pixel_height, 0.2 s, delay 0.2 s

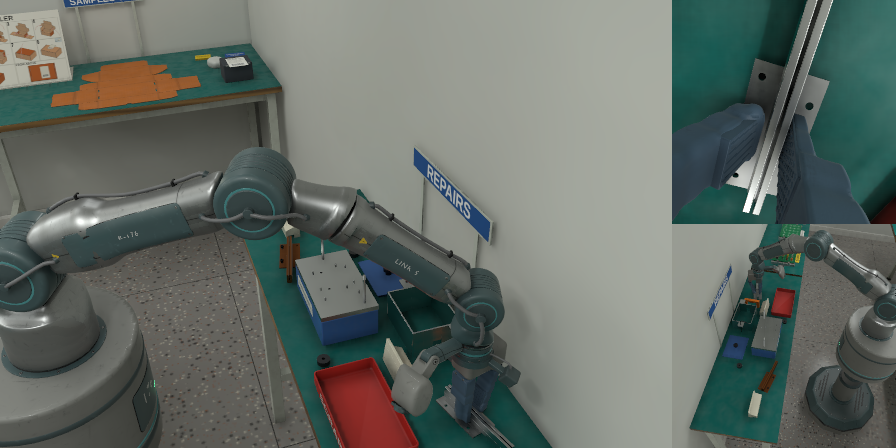R 195 880 781, -1 100 0, -85 0 -52, 15. Base. Camera 898, -2 53 85, 100 3 0

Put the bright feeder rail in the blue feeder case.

R465409018500500500492
